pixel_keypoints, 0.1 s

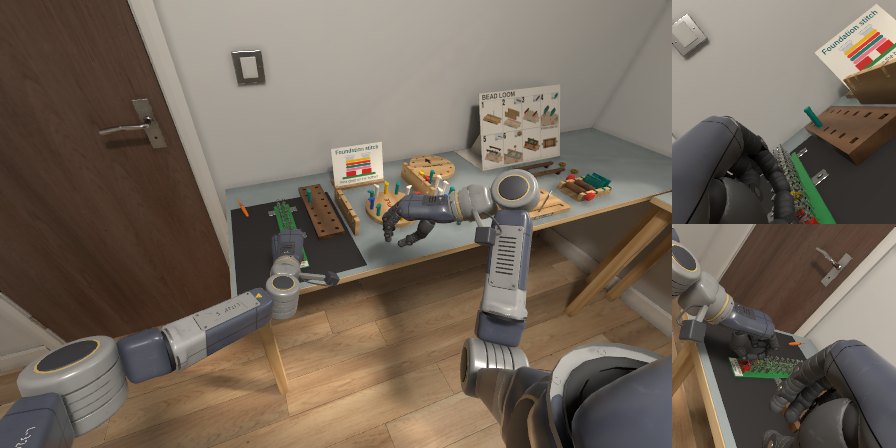R 132 32 613, -32 63 71, -87 -49 4, 14, tips 15 32 124, 21 62 126, 3 61 125, -13 62 122, -27 64 110. L -105 64 773, -4 17 99, 5 99 -16, 0, tips 18 -40 106, 19 -51 107, 6 -45 63, -10 -43 56, -22 -42 51. Base. Camera 596, 0 -76 -65

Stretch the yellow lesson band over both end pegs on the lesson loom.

R589464500t500501500i500500500m500500500r500500500l500500500 L458531501461540503461529502t501494497i501506497m500500500r499501500l500500500 B500500500
